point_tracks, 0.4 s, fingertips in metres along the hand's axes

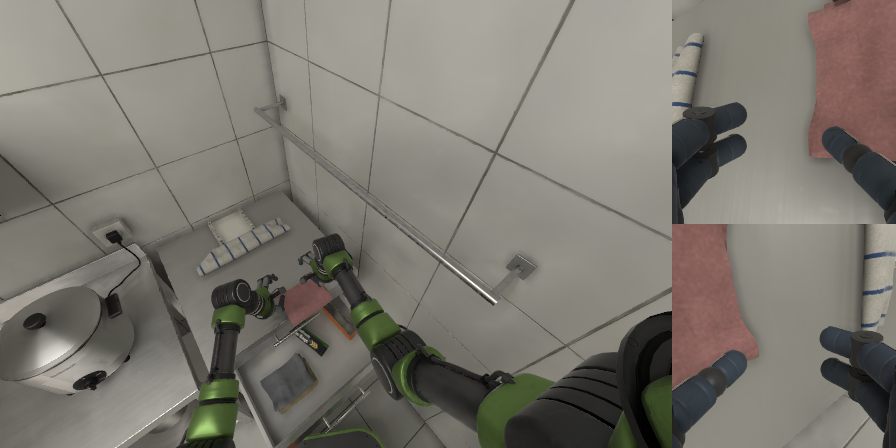R -98 162 975, -49 13 86, -45 -89 -12, 48, tips 0 -33 145, 12 32 147, -12 32 147. L -199 220 923, 15 -12 98, 49 87 3, 49, tips 0 34 145, 12 -32 147, -12 -32 146. Base. Head -8 48. Camera 1195, 0 -67 -75
0: (322.6, 268.7, 0.872)
1: (311.8, 276.6, 0.979)
2: (303.1, 260.0, 0.971)
3 thumb: (0.000, -0.033, 0.145)
4 index: (0.012, 0.032, 0.147)
5 middle: (-0.012, 0.032, 0.147)
10: (261.3, 302.6, 0.805)
11: (281.0, 297.2, 0.924)
12: (270.9, 279.4, 0.922)
13 thumb: (0.000, 0.034, 0.145)
14 index: (0.012, -0.032, 0.147)
15 middle: (-0.012, -0.032, 0.146)
base: (0.000, 0.000, 0.000)
head: (-0.139, 0.838)

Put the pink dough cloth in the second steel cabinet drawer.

0: (341.3, 292.2, 0.841)
1: (325.4, 294.6, 0.951)
2: (315.9, 274.1, 0.928)
3 thumb: (0.000, -0.042, 0.145)
4 index: (0.012, 0.040, 0.147)
5 middle: (-0.012, 0.041, 0.147)
10: (281.2, 329.8, 0.773)
11: (294.6, 316.0, 0.899)
12: (283.6, 294.8, 0.878)
13 thumb: (0.000, 0.041, 0.145)
14 index: (0.012, -0.041, 0.146)
15 middle: (-0.012, -0.040, 0.146)
head: (-0.142, 0.838)
